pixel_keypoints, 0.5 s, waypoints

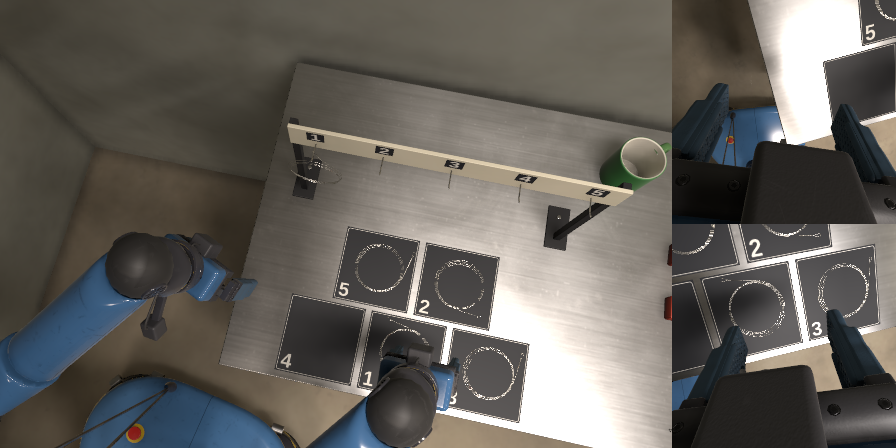R 133 206 890, 27 -3 96, 95 17 -26, 73. L -173 67 908, 24 9 97, 80 54 -25, 94. Base. Camera 1913, -1 -26 -96

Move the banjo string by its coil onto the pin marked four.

R522681525526618513579626502 L326537478407570467361489475 B500500500
